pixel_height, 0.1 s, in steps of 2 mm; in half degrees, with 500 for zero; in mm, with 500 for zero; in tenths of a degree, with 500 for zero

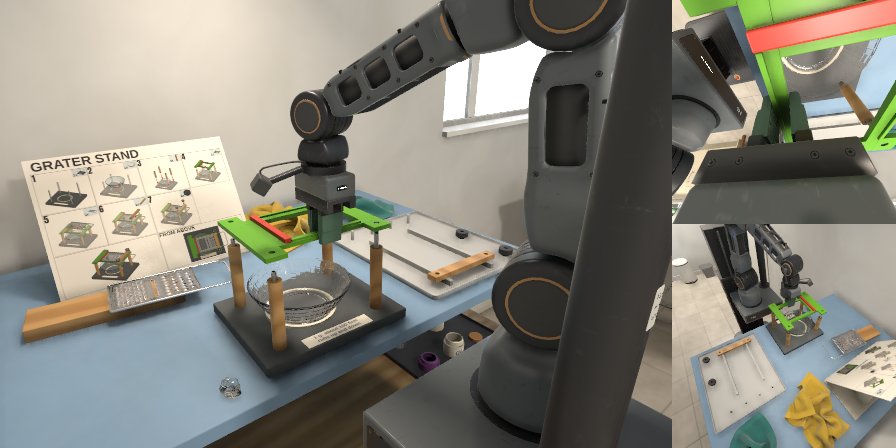R -23 270 656, 0 100 0, -57 0 82, 16. Base. Camera 1305, -1 36 93, 100 2 0

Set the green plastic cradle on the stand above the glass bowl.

R325234515500500500484 B500500500
